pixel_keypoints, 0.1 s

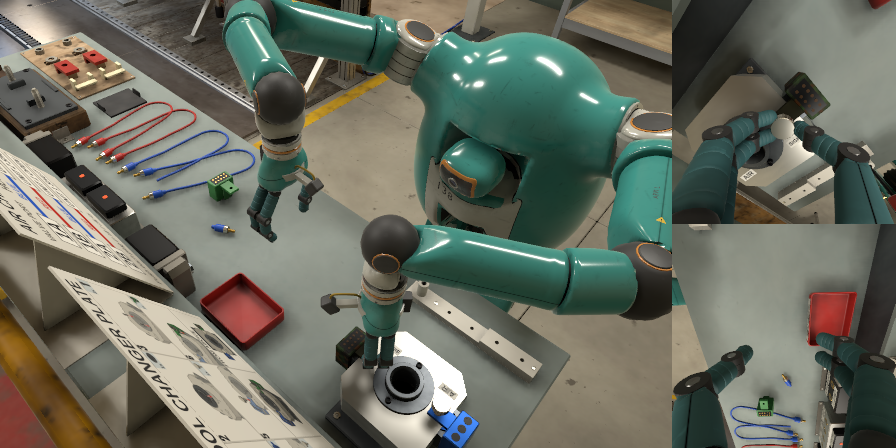R -86 -11 867, -3 70 72, -67 52 -54, 69, tips 0 -44 146, 12 43 147, -12 43 147. L 58 191 779, -3 71 70, -2 -70 71, 16, tips 0 18 144, 12 -16 146, -12 -15 146. Base. Camera 803, 4 -70 -72

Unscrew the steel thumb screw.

R446409500468469502429511499t500500500i500500500m500500500 L544613499533675492540691507t500479491i500516493m500516494 B500500500
